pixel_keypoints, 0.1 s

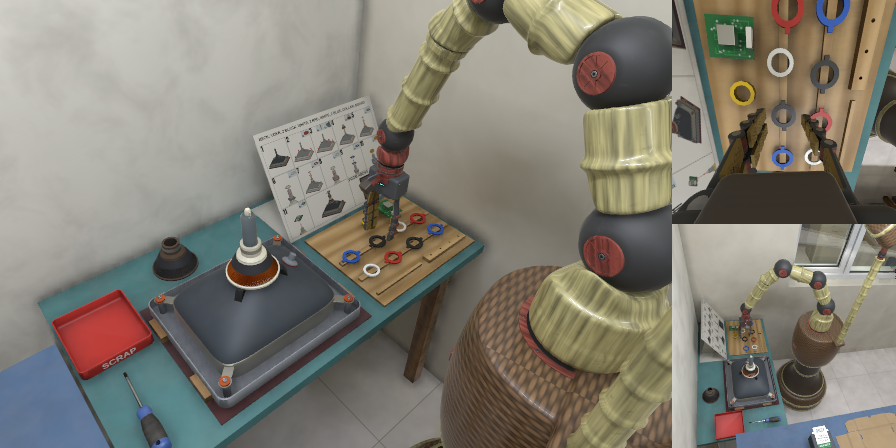R 119 9 1225, -6 77 64, 71 48 -52, 56. Base. Camera 834, 5 -77 -63

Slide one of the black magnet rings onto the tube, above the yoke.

R548449499 B500500500
